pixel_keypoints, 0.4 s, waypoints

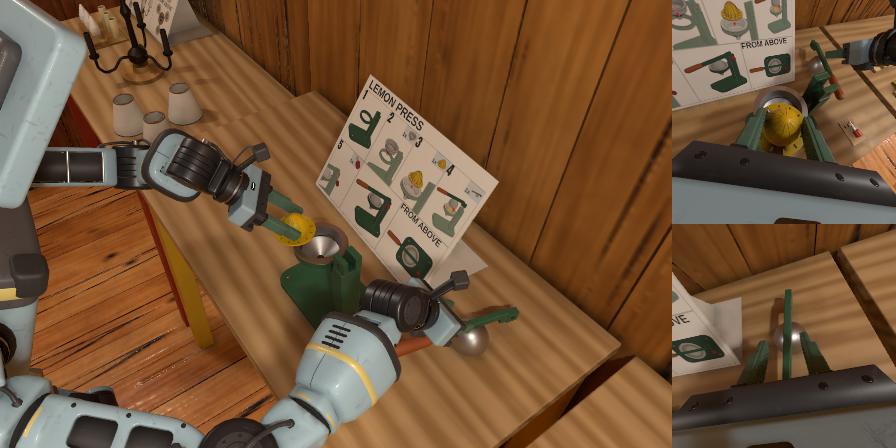R 213 163 979, 62 20 76, 52 62 -59, 44. L -77 -4 1015, 76 45 46, -2 73 -69, 49. Base. Camera 927, 0 -69 -72

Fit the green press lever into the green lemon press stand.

R590640536612629531635667533 L429458515481520517483487511 B500500500
